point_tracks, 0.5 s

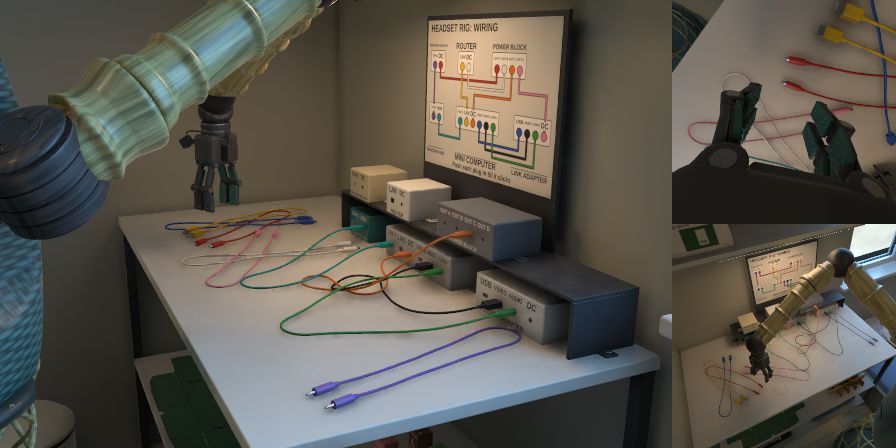R -261 -51 1565, -3 96 27, 56 -21 80, 66. Camera 464, -1 -97 -26
0: (215.0, 145.4, 1.532)
1: (202.2, 203.3, 1.530)
2: (229.4, 196.0, 1.599)

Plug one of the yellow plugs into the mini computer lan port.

0: (208.4, 149.4, 1.619)
1: (209.7, 205.2, 1.608)
2: (205.2, 197.1, 1.687)
